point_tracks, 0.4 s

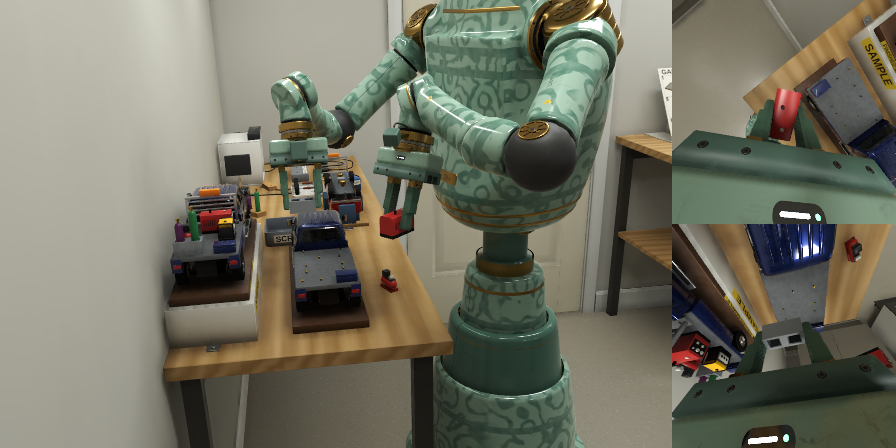R -65 -41 1189, 8 100 -2, 99 -7 7, 50. L 105 -5 1062, -19 98 7, -71 -19 68, 28. Base. Camera 1348, -6 -94 -33
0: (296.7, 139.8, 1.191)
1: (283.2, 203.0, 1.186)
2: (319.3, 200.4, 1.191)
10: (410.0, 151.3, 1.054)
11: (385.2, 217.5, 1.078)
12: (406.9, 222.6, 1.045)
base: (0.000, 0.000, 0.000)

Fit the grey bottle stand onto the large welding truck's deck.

0: (297.2, 142.5, 1.178)
1: (285.2, 206.2, 1.173)
2: (318.5, 203.8, 1.178)
10: (409.9, 151.1, 1.054)
11: (386.1, 217.5, 1.077)
12: (405.9, 222.1, 1.047)
